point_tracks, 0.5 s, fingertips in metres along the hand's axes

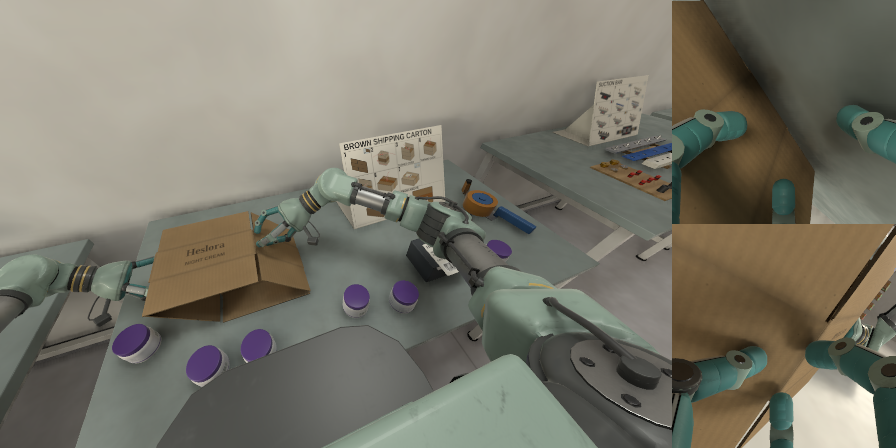R -199 38 615, -80 58 15, -49 -48 -73, 35, tips 0 -22 146, 24 12 146, -24 12 146. L -445 158 609, 78 20 60, -53 73 44, 67, tips 0 49 145, 33 -19 147, -33 -19 147. Base. Head -20 44. Camera 592, 0 -71 -70
0: (296.2, 211.3, 0.596)
1: (269.3, 241.2, 0.635)
2: (254.9, 232.5, 0.595)
3 thumb: (0.000, -0.022, 0.146)
4 index: (0.024, 0.012, 0.146)
5 middle: (-0.024, 0.012, 0.146)
10: (110.9, 278.7, 0.538)
11: (168.3, 290.6, 0.628)
12: (174.9, 271.0, 0.590)
13 thumb: (0.000, 0.049, 0.145)
14 index: (0.033, -0.019, 0.147)
15 middle: (-0.033, -0.019, 0.147)
base: (0.000, 0.000, 0.000)
head: (-0.355, 0.773)

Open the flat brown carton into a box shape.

0: (316.7, 215.6, 0.633)
1: (279.9, 236.7, 0.638)
2: (274.7, 229.4, 0.613)
3 thumb: (0.000, -0.023, 0.147)
4 index: (0.019, 0.011, 0.147)
5 middle: (-0.019, 0.011, 0.146)
10: (105.7, 279.0, 0.532)
11: (170.3, 281.3, 0.606)
12: (164.5, 262.9, 0.560)
13 thumb: (0.000, 0.036, 0.147)
14 index: (0.032, -0.018, 0.147)
15 middle: (-0.032, -0.019, 0.147)
